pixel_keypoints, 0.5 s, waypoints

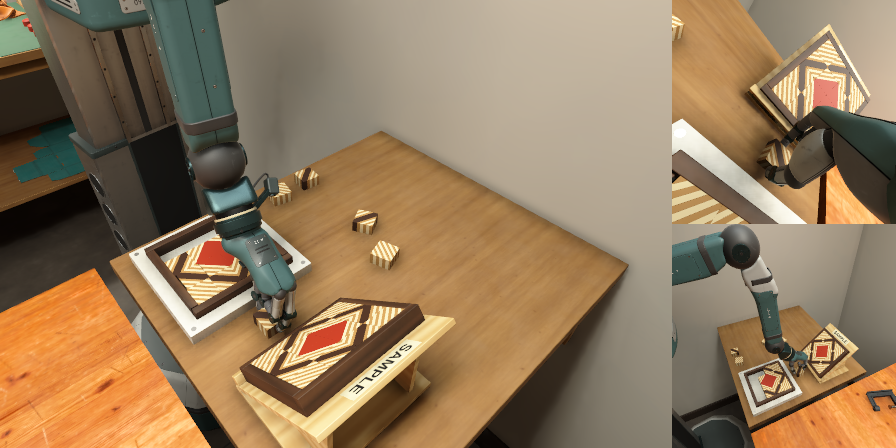R -97 134 677, -11 79 60, 65 51 -57, 20, tips 15 22 124, 15 71 125, 6 44 68. Base. Camera 575, 0 -75 -67

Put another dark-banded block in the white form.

R425479502419569496428583508t500506499i500494499m500500497 B500500500
